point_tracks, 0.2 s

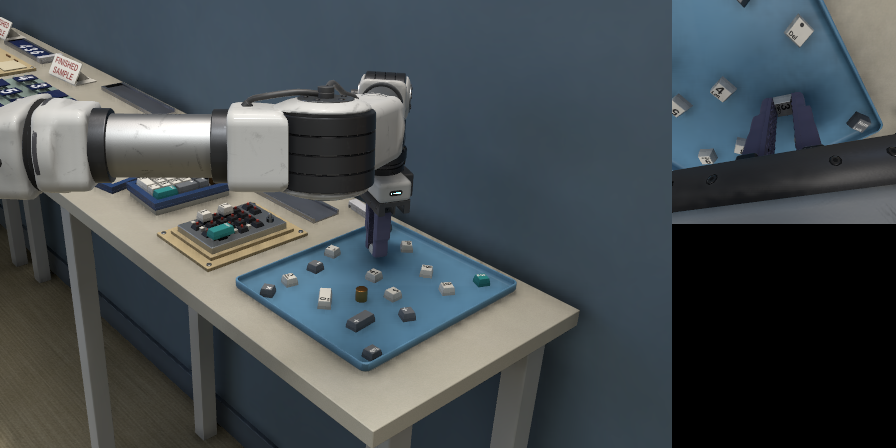R 59 29 1204, -3 89 45, -33 -43 84, 17. Base. Camera 593, 3 -89 -45
0: (379.7, 167.2, 1.150)
1: (380.3, 249.0, 1.188)
2: (370.9, 237.4, 1.220)
base: (0.000, 0.000, 0.000)

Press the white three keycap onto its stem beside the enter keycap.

0: (372.6, 145.1, 1.137)
1: (372.3, 228.0, 1.176)
2: (365.2, 217.9, 1.205)
